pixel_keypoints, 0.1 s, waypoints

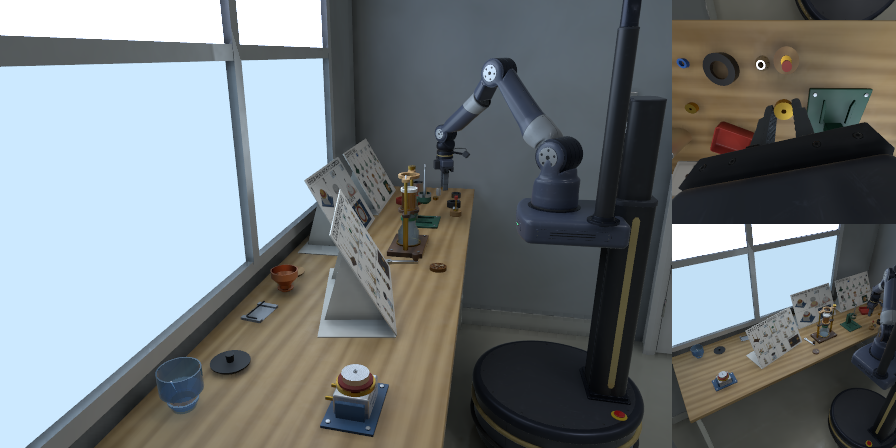R 452 -156 2084, 4 95 32, 1 32 -95, 25. Base. Camera 1420, -4 -95 -31

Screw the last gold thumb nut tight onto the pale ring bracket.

R610386456608430450611431462 B500500500
